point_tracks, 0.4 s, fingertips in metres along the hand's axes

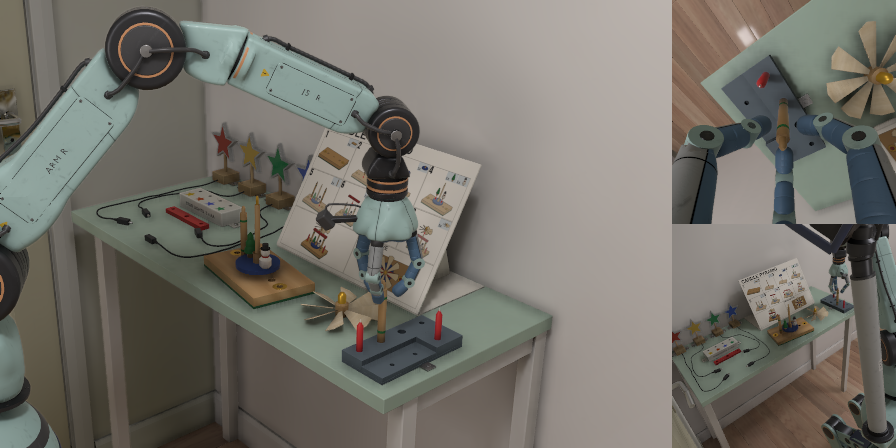R 71 96 1395, -2 93 37, 35 -34 87, 28, tips 0 -22 147, 19 11 146, -19 11 146. Base. Camera 724, 2 -93 -38
0: (385.1, 212.6, 1.350)
1: (377.2, 293.8, 1.374)
2: (386.9, 280.8, 1.416)
3 thumb: (0.000, -0.022, 0.147)
4 index: (0.019, 0.011, 0.146)
5 middle: (-0.019, 0.011, 0.146)
base: (0.000, 0.000, 0.000)

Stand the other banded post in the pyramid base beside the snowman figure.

0: (383.5, 251.6, 1.372)
1: (375.8, 330.8, 1.396)
2: (385.5, 316.8, 1.438)
5 middle: (-0.020, 0.011, 0.145)
